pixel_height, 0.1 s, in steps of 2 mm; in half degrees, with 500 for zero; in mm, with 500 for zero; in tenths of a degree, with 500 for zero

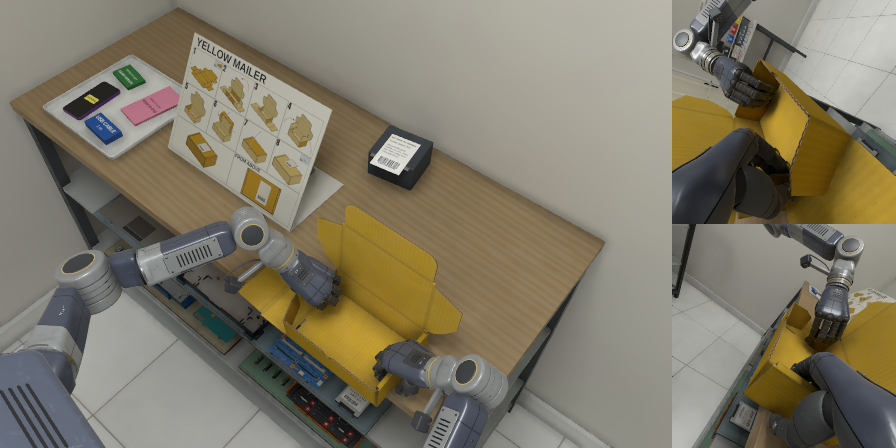R 106 1119 523, -12 99 10, -73 -16 66, 21, tips 15 30 124, 22 66 125, 4 66 125, -12 67 121, -27 69 109. L -29 1110 700, 28 92 28, -72 0 69, 0, tips 15 -40 123, 21 -52 125, 4 -51 125, -12 -48 120, -27 -48 108. Base. Camera 2011, 0 78 63, 100 0 0

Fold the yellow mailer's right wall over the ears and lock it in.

R392382446500500500502t500498500i500500500m500500500r500500501l500500500 L321300450500500501500t504473487i499521489m500504498r501503498l499501500 B500500500
